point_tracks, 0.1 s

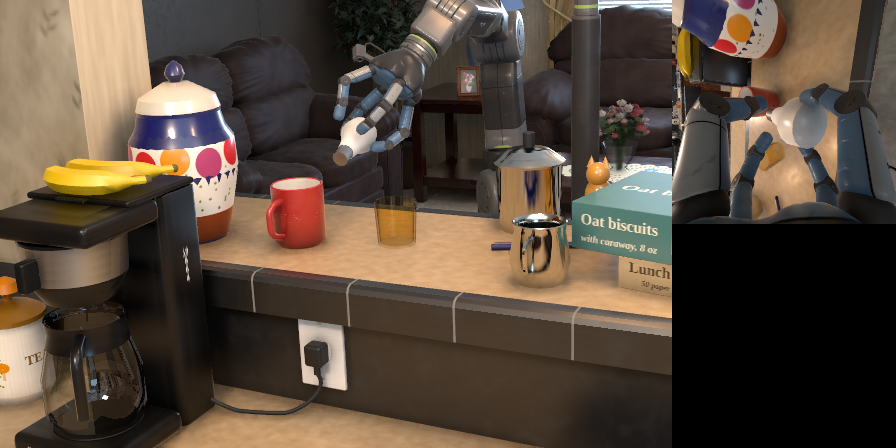R 34 -155 1649, -61 78 -14, 74 63 23, 61, tips 0 -36 144, 40 -6 145, -6 41 145, -32 0 144. Camera 456, -6 -96 -28
0: (400.8, 71.7, 1.665)
1: (337.7, 111.3, 1.639)
2: (374.4, 143.5, 1.658)
3: (0.000, -0.036, 0.144)
4: (0.040, -0.006, 0.145)
5: (-0.006, 0.041, 0.145)
6: (-0.032, 0.000, 0.144)

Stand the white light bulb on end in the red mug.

0: (398.1, 64.5, 1.648)
1: (338.5, 106.4, 1.617)
2: (365.5, 133.6, 1.646)
4: (0.032, 0.000, 0.143)
5: (0.000, 0.031, 0.143)
